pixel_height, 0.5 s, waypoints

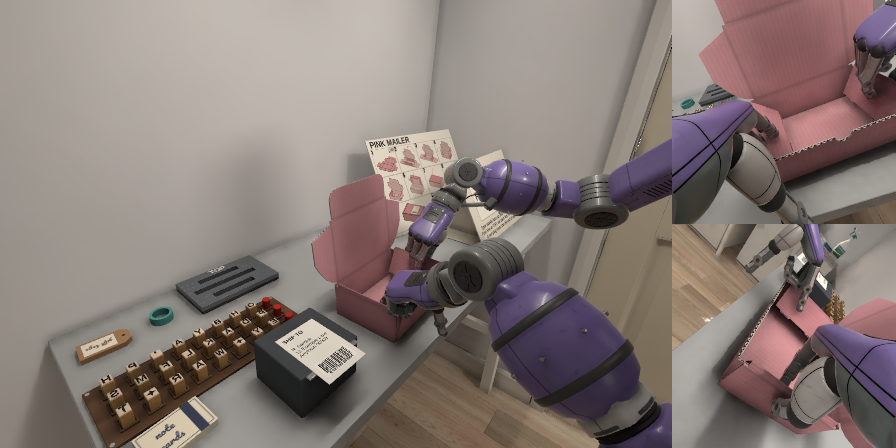R 197 398 699, -14 98 11, -68 -1 -73, 4, tips 14 34 123, 16 62 125, 7 44 66, -10 42 58. L 142 397 515, 13 95 28, 79 7 -61, 69, tips 16 8 124, 15 -108 123, 6 -44 74, -10 -41 66. Base. Camera 449, 0 39 92, 100 -1 0

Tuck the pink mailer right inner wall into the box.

R420264049500500500496t507533484i506468484m500501498r500501499 L409289091491486510502t500504498i500501501m500500500r500500500 B500500500
